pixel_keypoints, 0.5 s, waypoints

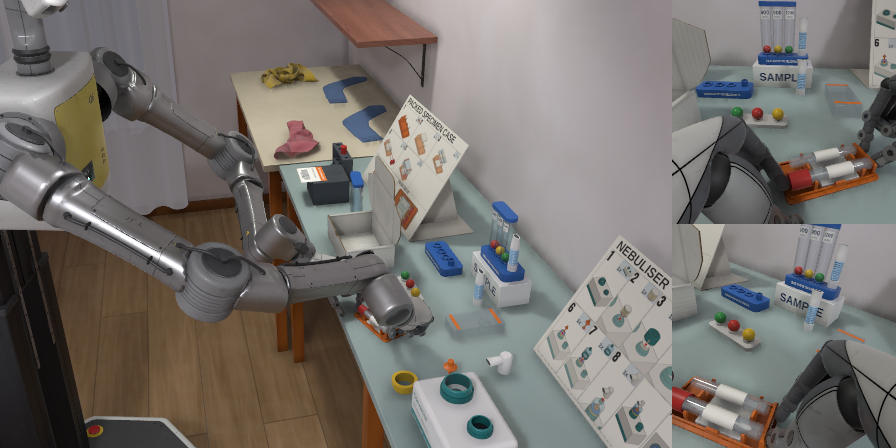R 133 233 1530, -23 63 74, 84 -26 48, 1, tips 16 38 134, 17 63 136, 7 47 81, -11 44 72. L 32 188 1613, 31 95 -2, -84 26 -48, 15, tips 15 -29 134, 16 -73 135, 7 -47 80, -11 -44 71. Base. Camera 965, 0 -88 -48

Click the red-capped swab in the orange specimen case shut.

R577613503556659504562656502t500500500i500500499m500500500r500501500 L499550495510628495520622493t500500500i501501500m500500500r500500500 B500500500
